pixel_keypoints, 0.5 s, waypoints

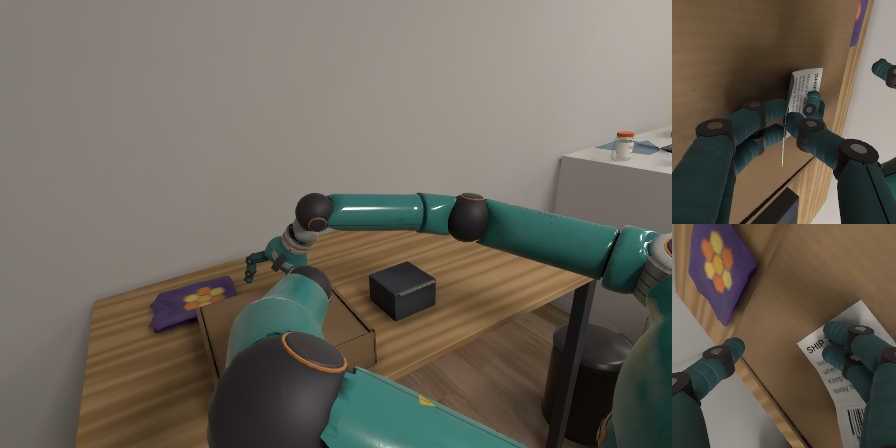R -153 141 826, -49 69 53, 79 61 -6, 66, tips 0 -42 146, 12 40 147, -12 41 147. L -99 182 742, -24 38 89, -34 -90 29, 0, tips 0 8 145, 12 -5 146, -12 -5 145. Base. Camera 1362, -9 -92 -39

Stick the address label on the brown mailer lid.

R452543501412578501445616501t500500500i500503500m500502500 L458619499446626500450646498t500503500i500497500m500496500 B500500500
